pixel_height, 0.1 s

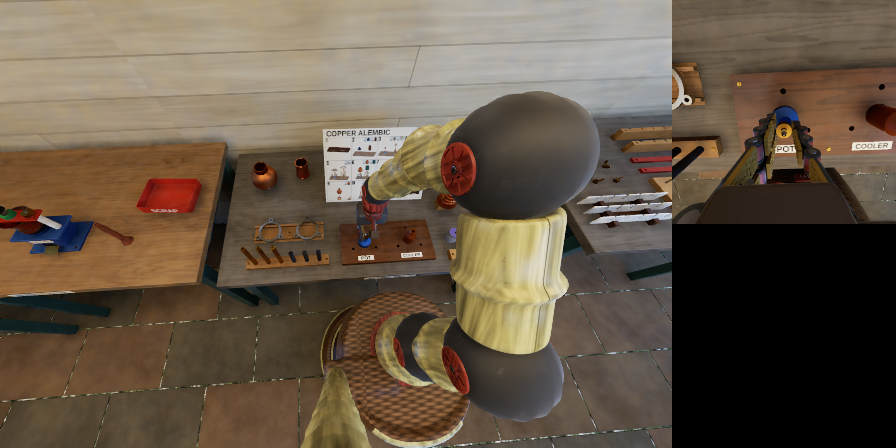R 111 785 375, 0 100 1, 100 0 7, 22. Base. Camera 872, 0 88 47, 100 0 0

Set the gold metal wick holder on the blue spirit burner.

R365233083500500500496 B500500500
